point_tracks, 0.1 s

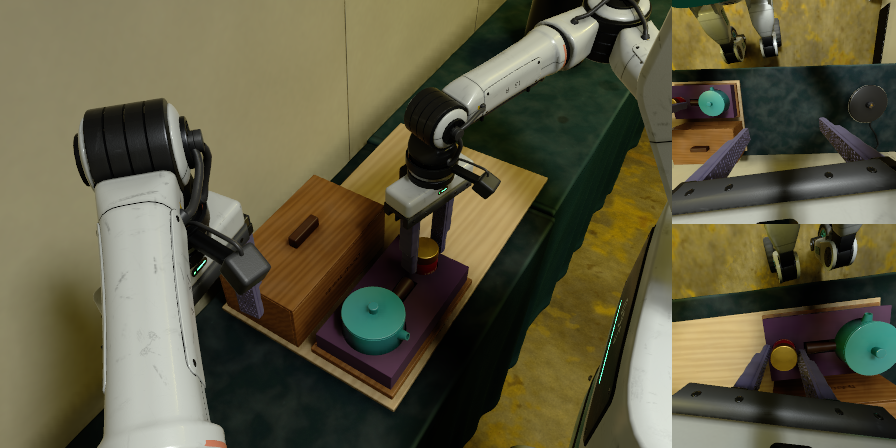R 135 45 961, 5 68 73, -76 49 -42, 51. L -120 129 595, 4 68 73, -47 66 -59, 128. Base. Camera 814, -4 -68 -73
0: (427.5, 196.9, 0.873)
1: (438.6, 240.7, 0.976)
2: (406.2, 264.4, 0.946)
10: (182.3, 280.2, 0.508)
11: (161.1, 423.1, 0.552)
12: (252.1, 301.0, 0.639)
base: (0.000, 0.000, 0.000)

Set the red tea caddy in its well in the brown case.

0: (427.7, 197.3, 0.874)
1: (440.6, 239.6, 0.978)
2: (404.1, 266.2, 0.944)
